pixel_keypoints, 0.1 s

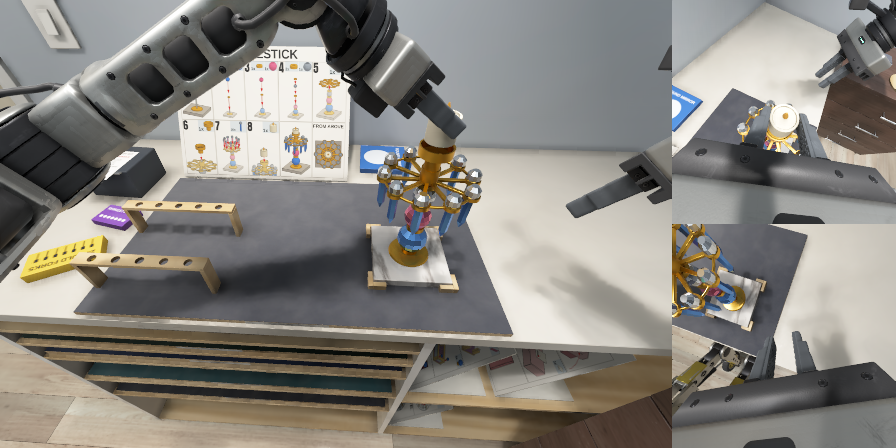R 316 -27 345, -20 39 90, 88 -33 34, 24. L 128 -127 331, 77 33 54, 20 68 -71, 36. Base. Head 3 44. Camera 411, 0 -72 -69

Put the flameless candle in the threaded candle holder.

R877371500 L535245516613355524596331502 E500500
